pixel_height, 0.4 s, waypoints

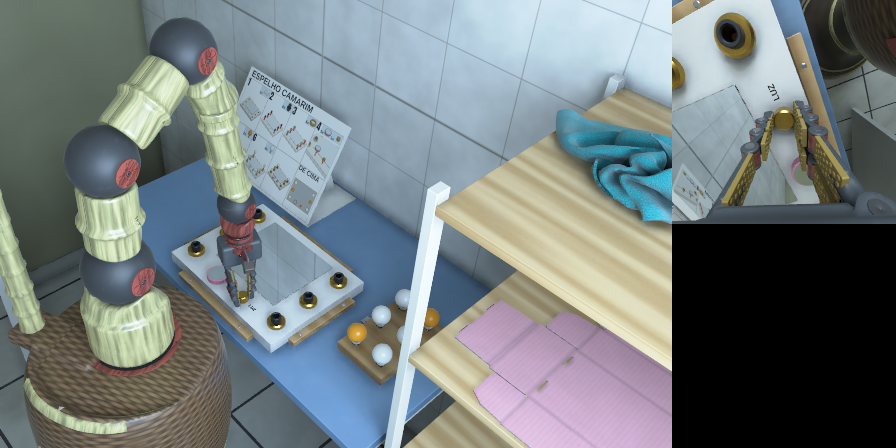R -165 1251 1163, 0 100 1, -92 1 -39, 26. Base. Camera 1307, 3 66 75, 100 -5 0

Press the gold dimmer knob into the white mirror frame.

R242292055500500500514 B500500500
